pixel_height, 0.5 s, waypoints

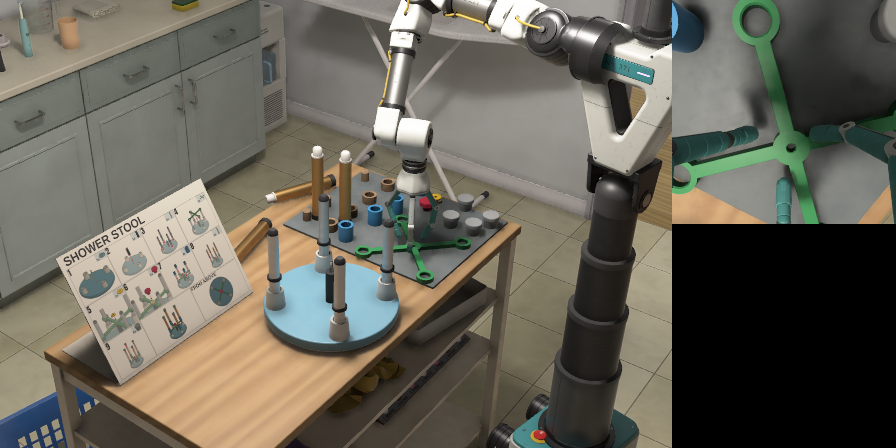R 192 1344 2044, 0 100 -1, 81 0 -59, 57, tips 0 -35 199, 30 18 199, -30 17 199. Base. Camera 1383, 0 54 84, 100 0 0

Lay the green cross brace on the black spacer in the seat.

R409243020500500500499t500500500i500500500m500500500 B500500500
